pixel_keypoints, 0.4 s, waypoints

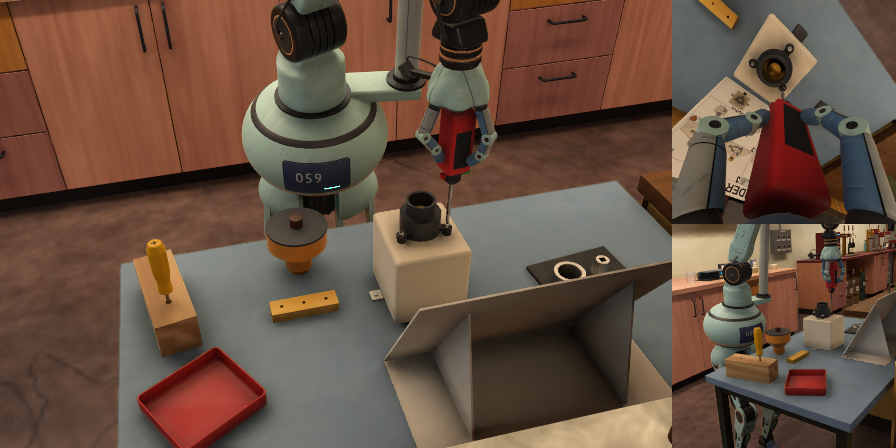R 184 -114 1093, 5 79 61, 92 -28 29, 41, tips 0 -25 145, 24 16 145, -27 14 146. Base. Camera 886, -3 -79 -61

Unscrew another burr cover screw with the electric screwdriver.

R621290503604399505629389501t500526487i468480480m537480477 B500500500
